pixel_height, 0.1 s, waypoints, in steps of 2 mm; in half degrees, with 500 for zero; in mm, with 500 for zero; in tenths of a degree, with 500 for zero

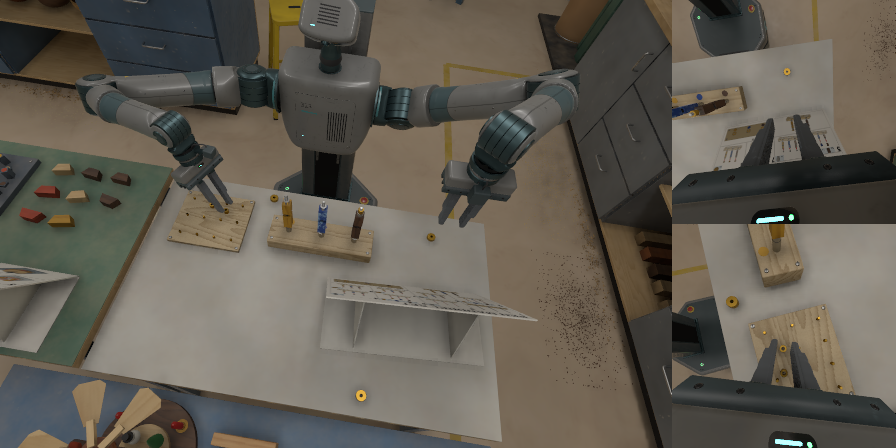R -269 882 592, 33 92 -20, -53 0 -85, 25. L 314 670 432, 0 100 0, 99 0 -14, 36. Base. Camera 1756, 6 85 52, 100 -7 0

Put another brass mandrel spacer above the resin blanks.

R224207426500502500500 L452218543500500500500 B500500500
